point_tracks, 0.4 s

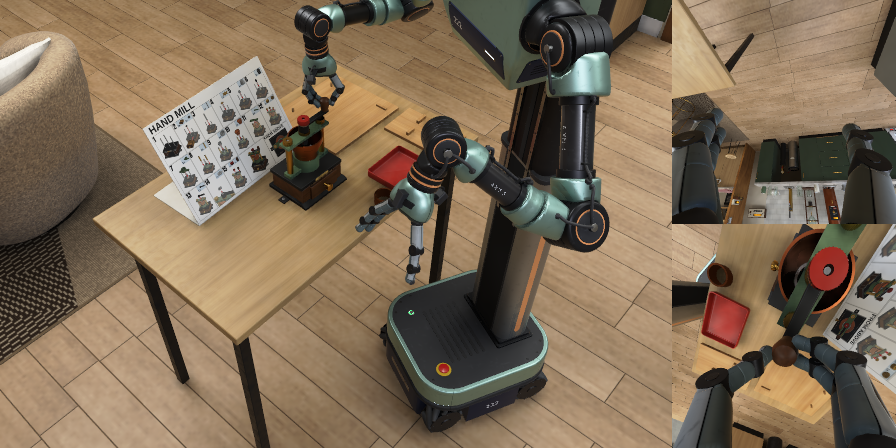R -31 -334 1882, 11 69 72, -97 -8 23, 18, tips 0 -19 144, 12 17 146, -12 16 146. L 96 47 1287, -36 79 49, 52 61 -59, 126, tips 0 75 145, 12 -74 147, -12 -74 147. Base. Camera 1382, -2 -69 -73
0: (317.9, 61.6, 1.795)
1: (330.4, 99.8, 1.877)
2: (316.9, 99.2, 1.886)
3: (0.000, -0.019, 0.144)
4: (0.012, 0.017, 0.146)
5: (-0.012, 0.016, 0.146)
10: (414.0, 196.0, 1.228)
11: (409.9, 274.4, 1.244)
12: (365.1, 224.3, 1.331)
13: (0.000, 0.075, 0.145)
14: (0.012, -0.074, 0.147)
15: (-0.012, -0.074, 0.147)
base: (0.000, 0.000, 0.000)

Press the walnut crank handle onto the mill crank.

0: (317.2, 57.1, 1.786)
1: (327.2, 95.6, 1.869)
2: (318.8, 95.3, 1.875)
3: (0.000, 0.011, 0.128)
4: (0.012, -0.008, 0.135)
5: (-0.012, -0.007, 0.135)
10: (413.3, 195.9, 1.228)
11: (409.2, 274.3, 1.244)
12: (364.4, 224.3, 1.331)
